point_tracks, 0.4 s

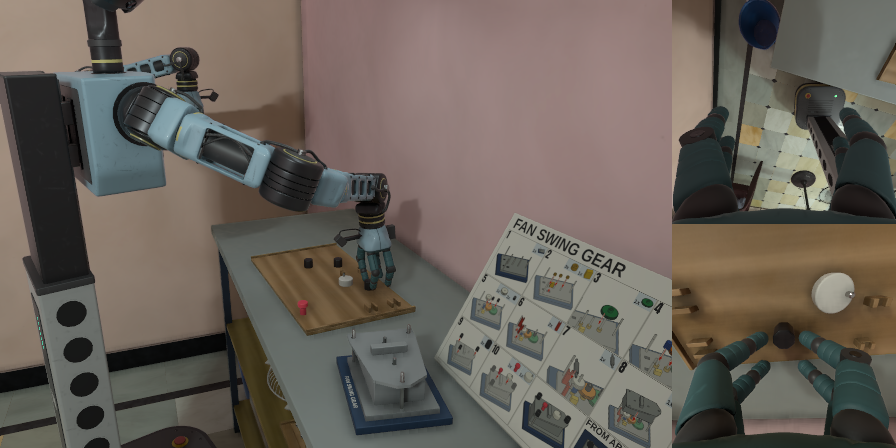R 94 127 1285, 10 94 33, -32 -29 90, 31, tips 18 -24 131, 19 24 131, -19 24 131, -19 -24 131. L -426 -258 1630, 1 95 31, 57 25 -78, 112, tips 19 66 131, 19 -66 131, -19 -66 131, -19 66 131. Base. Camera 555, -1 -95 -31
0: (371.6, 229.4, 1.245)
1: (379.6, 281.6, 1.262)
2: (371.2, 273.2, 1.308)
3: (0.018, -0.024, 0.131)
4: (0.019, 0.024, 0.131)
5: (-0.019, 0.024, 0.131)
6: (-0.019, -0.024, 0.131)
10: (187.3, 94.6, 1.592)
11: (199.7, 138.8, 1.578)
12: (183.3, 133.3, 1.681)
13: (0.019, 0.066, 0.131)
14: (0.019, -0.066, 0.131)
15: (-0.019, -0.066, 0.131)
16: (-0.019, 0.066, 0.131)
base: (0.000, 0.000, 0.000)

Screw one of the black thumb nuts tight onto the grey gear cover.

0: (371.7, 229.4, 1.245)
1: (378.6, 280.4, 1.268)
2: (372.5, 274.3, 1.302)
3: (0.018, -0.016, 0.131)
4: (0.019, 0.019, 0.131)
5: (-0.019, 0.015, 0.131)
6: (-0.019, -0.016, 0.131)
10: (187.4, 94.6, 1.593)
11: (199.8, 138.8, 1.578)
12: (183.4, 133.4, 1.681)
